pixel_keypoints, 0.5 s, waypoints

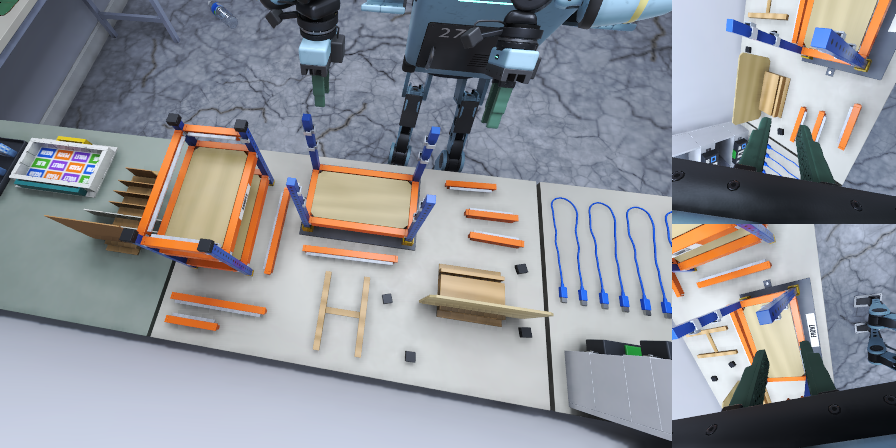R -29 -271 636, 1 53 85, 17 -84 52, 36. L 306 -206 604, -7 84 54, 16 -52 84, 29. Base. Camera 834, -5 -34 -94

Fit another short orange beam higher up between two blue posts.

R482215500483318500488294500 L684388678658429698660455727 B500500500
